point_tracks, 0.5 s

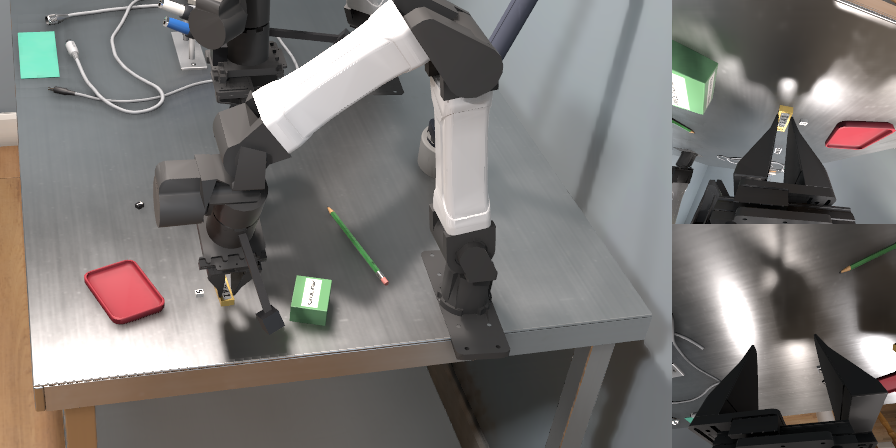R -82 -160 1571, -6 79 62, 22 61 -76, 75. L -134 80 1383, -22 42 88, -95 12 -29, 15. Camera 939, 9 -79 -61
0: (279.4, 32.7, 1.497)
1: (270.6, 91.2, 1.607)
2: (282.8, 127.5, 1.534)
10: (240.0, 249.5, 1.277)
11: (212.4, 289.8, 1.378)
12: (239.8, 285.9, 1.388)

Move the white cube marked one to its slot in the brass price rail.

0: (279.6, 32.8, 1.497)
1: (270.7, 91.2, 1.606)
2: (282.9, 127.5, 1.534)
10: (240.5, 247.5, 1.275)
11: (217.9, 287.1, 1.378)
12: (233.8, 285.0, 1.384)
